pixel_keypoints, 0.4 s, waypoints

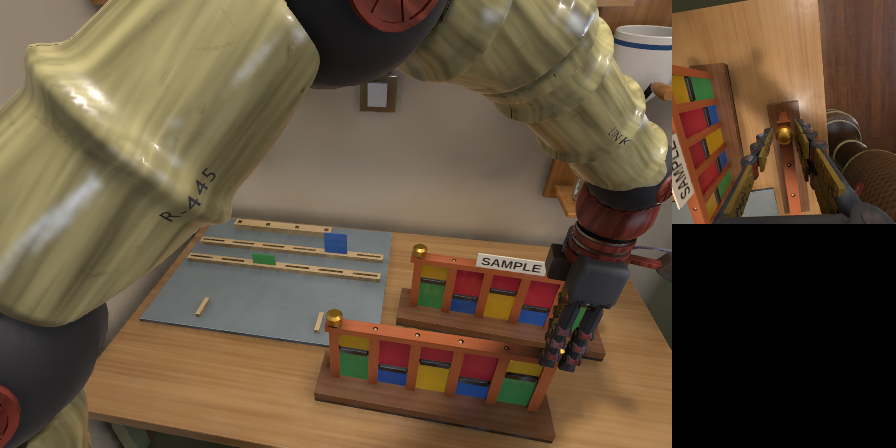R 320 173 597, 2 83 56, -29 54 -79, 36. Base. Camera 1490, -2 -82 -57

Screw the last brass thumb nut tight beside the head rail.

R745586499712665485726690515 B501500500
